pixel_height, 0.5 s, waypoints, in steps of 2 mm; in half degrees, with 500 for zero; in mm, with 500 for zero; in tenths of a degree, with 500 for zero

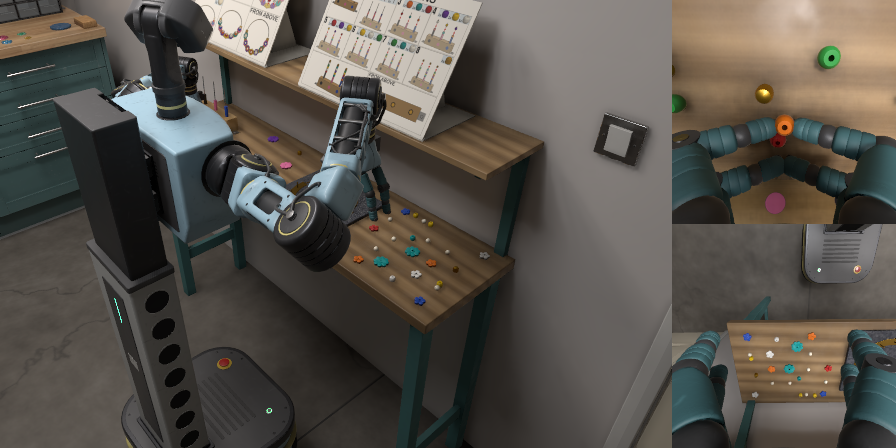R 47 635 977, 0 100 0, -67 0 74, 112, tips 19 -66 131, 19 66 131, -19 66 131, -19 -66 131. L -491 901 1830, 1 100 1, -68 0 73, 9, tips 19 13 108, 19 -12 108, -19 -6 108, -19 6 108. Base. Camera 1706, 0 58 81, 100 -1 0

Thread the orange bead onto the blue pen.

R356197536500500499500r500500500 L195130396500500501497t500499500i500502499m500501500r500499500 B500500500
